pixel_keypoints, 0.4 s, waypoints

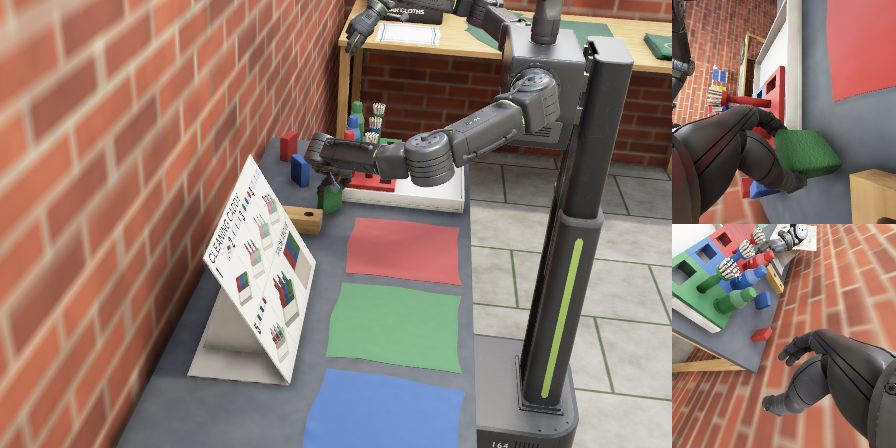R 56 -520 2352, -42 67 61, -46 42 -78, 50, tips 12 8 104, 20 70 106, 6 71 105, -8 34 55, -18 32 50. L -14 -90 2009, -35 54 76, -77 30 -57, 57, tips 13 -6 105, 20 -76 105, 5 -76 105, -8 -34 49, -18 -33 44. Base. Camera 996, 4 -87 -50

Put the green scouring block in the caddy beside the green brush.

R536187500524232501512243499t500499500i500500500m500501501r500500500l500500500 L512368483485417486504407482t501484499i499508500m500507499r500499498l500499499 B500500500
